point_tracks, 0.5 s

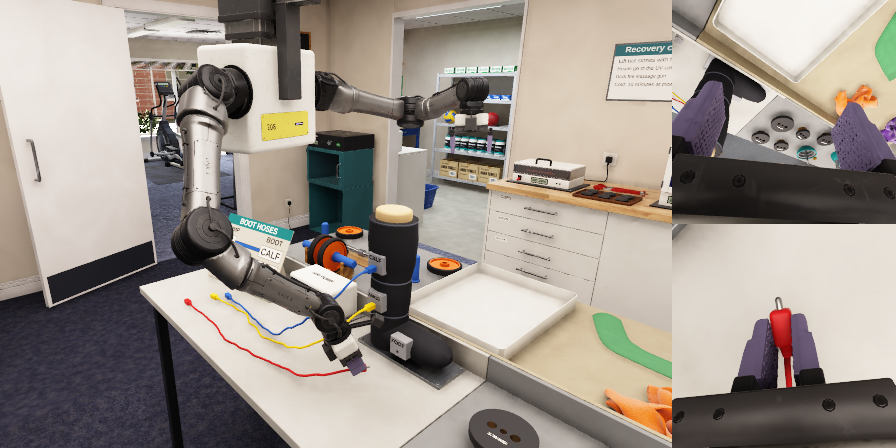R 50 346 1073, 43 82 38, 26 29 -92, 16. L 413 -231 1339, 4 98 22, 94 3 -33, 94. Base. Camera 1517, 0 -95 -30
0: (334.3, 328.4, 1.027)
1: (353.1, 359.8, 1.089)
2: (357.4, 368.4, 1.056)
10: (470.9, 107.4, 1.313)
11: (489.5, 147.4, 1.320)
12: (450.6, 148.2, 1.357)
base: (0.000, 0.000, 0.000)

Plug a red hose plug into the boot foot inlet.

0: (357.3, 327.3, 1.038)
1: (370.4, 356.3, 1.109)
2: (375.7, 360.1, 1.094)
10: (471.0, 107.3, 1.313)
11: (489.6, 147.3, 1.320)
12: (450.7, 148.1, 1.357)
